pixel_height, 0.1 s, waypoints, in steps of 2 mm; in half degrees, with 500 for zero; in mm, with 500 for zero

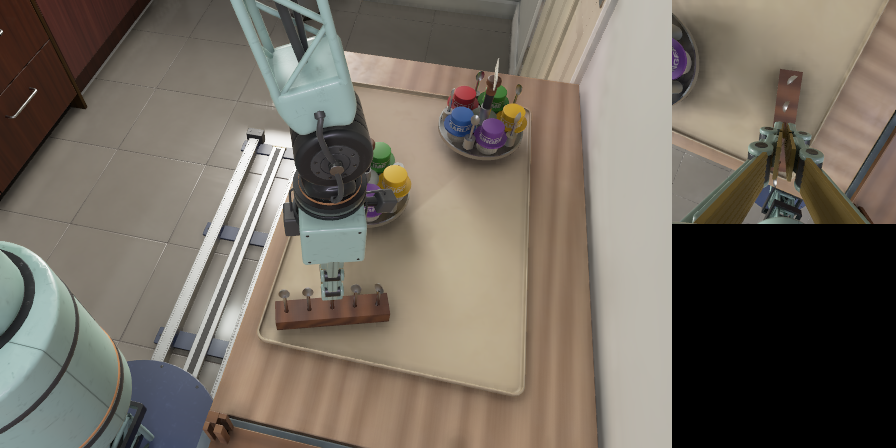R -8 755 417, 0 100 0, 8 0 -100, 4. Camera 1684, 0 81 58, 100 0 0

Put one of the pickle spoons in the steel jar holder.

R331282470500500500496
